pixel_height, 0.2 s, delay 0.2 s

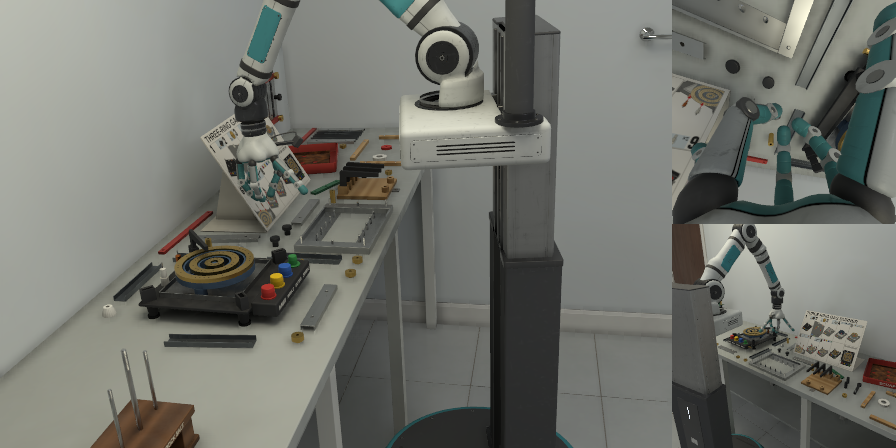R -222 584 1680, 4 100 -5, -75 -1 -66, 19, tips 0 -17 146, 112 -36 130, 11 14 146, -10 14 146, -109 -36 132. Base. Camera 735, -3 37 93, 100 8 0

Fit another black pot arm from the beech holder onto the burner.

R293179148502483501501t500500500i500500500m500501500r500500500l496499496 B500500500
